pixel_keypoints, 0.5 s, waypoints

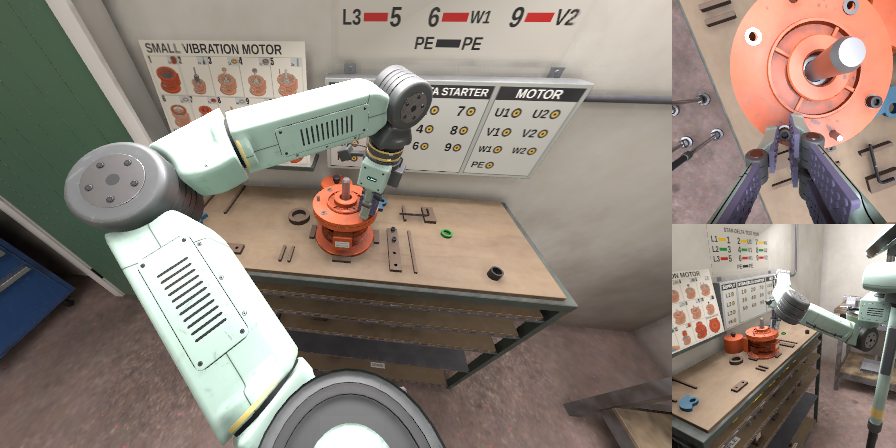R 70 -33 523, -10 63 77, 43 -67 61, 10. Base. Head 9 43. Camera 495, 0 -73 -68

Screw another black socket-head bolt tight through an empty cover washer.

R541414503524476518533477488 B500500500
